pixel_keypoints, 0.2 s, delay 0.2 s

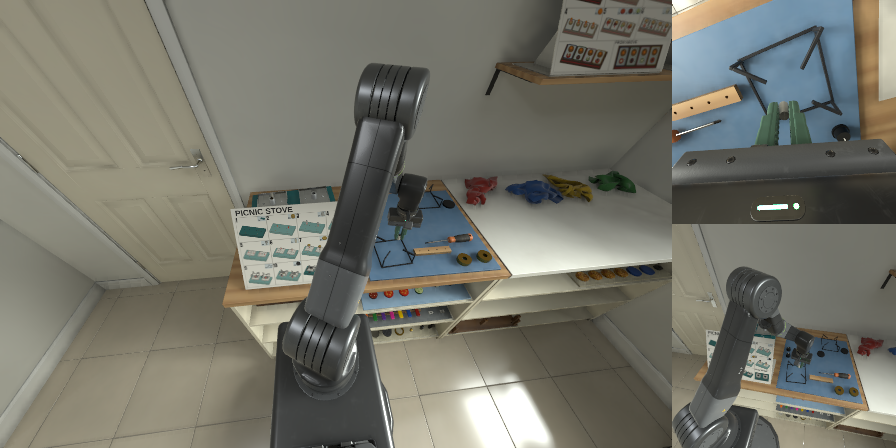R 240 44 849, 1 70 72, -99 -8 9, 11. Base. Head -6 46. Camera 758, 0 -69 -72

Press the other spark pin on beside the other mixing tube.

R552453575549488569544487567 B500500500
